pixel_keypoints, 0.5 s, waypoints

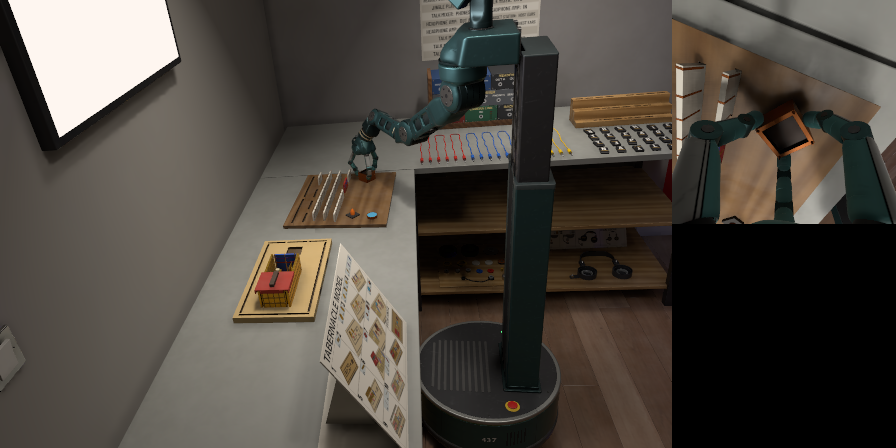R 124 -210 2301, 12 87 49, 94 6 -33, 56, tips 0 -36 153, 29 17 153, -33 19 153. Base. Camera 992, -11 -87 -48

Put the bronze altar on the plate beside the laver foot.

R526381500522422499536423501t500515496i485491493m519489493 B500500500
